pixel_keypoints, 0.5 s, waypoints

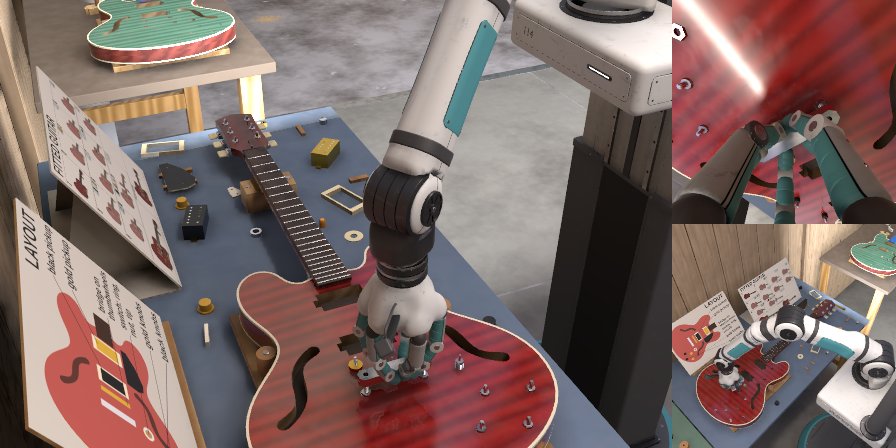R 83 184 973, 4 84 54, -36 -49 79, 26, tips 0 -4 146, 11 -4 148, 16 25 146, -16 25 147, -11 -4 148. Base. Camera 802, -3 -83 -56

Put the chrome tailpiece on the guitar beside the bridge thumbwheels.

R563613508569735514558711501t500510493i483506489m495485494r506484493l516506489 B500500500
